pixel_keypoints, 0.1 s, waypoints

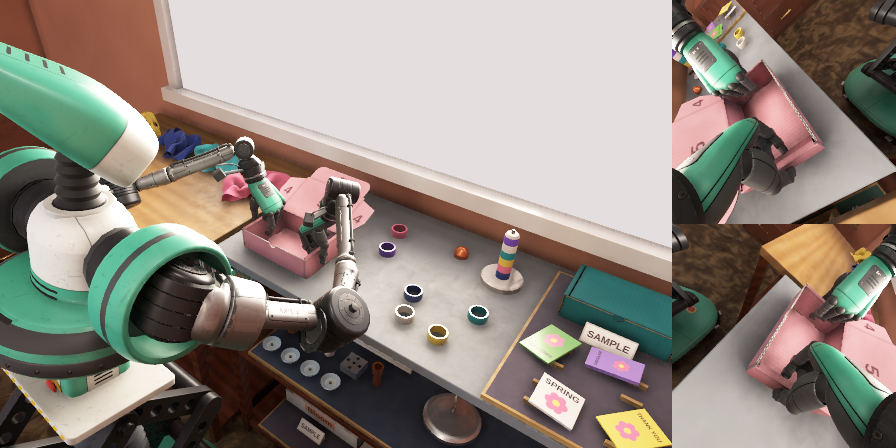R -44 86 1234, 16 88 45, -77 -17 61, 0, tips 16 34 125, 18 51 121, 6 46 62, -10 43 56, -22 42 51. L -199 10 1332, -19 72 67, -77 -54 36, 10, tips 15 -30 123, 16 -67 125, 6 -44 68, -10 -41 61, -22 -40 55. Base. Camera 1590, 0 -83 -56

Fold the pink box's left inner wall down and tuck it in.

R474491505486557503478553506t504535483i502483492m500500501r500500500l500500501 L434463500424504502429511506t501496499i500501500m500500498r500500498l501499497 B500500500
